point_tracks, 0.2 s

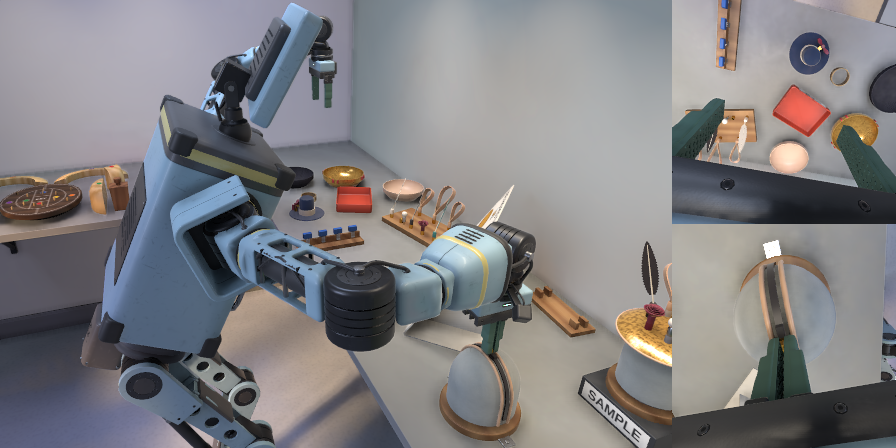R 285 224 947, 0 89 45, -93 16 -32, 3. L -45 -390 1604, 0 90 44, -34 -41 85, 110. Base. Camera 774, 1 -90 -44
0: (498.4, 289.8, 0.893)
1: (494.5, 342.6, 0.950)
2: (484.0, 345.5, 0.943)
10: (320.4, 58.8, 1.552)
11: (314.3, 94.5, 1.659)
12: (327.5, 103.0, 1.549)
base: (0.000, 0.000, 0.000)

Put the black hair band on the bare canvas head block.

0: (498.6, 292.0, 0.895)
1: (493.2, 344.7, 0.952)
2: (484.2, 347.2, 0.946)
10: (321.2, 58.7, 1.551)
11: (315.0, 94.4, 1.658)
12: (328.3, 103.0, 1.548)
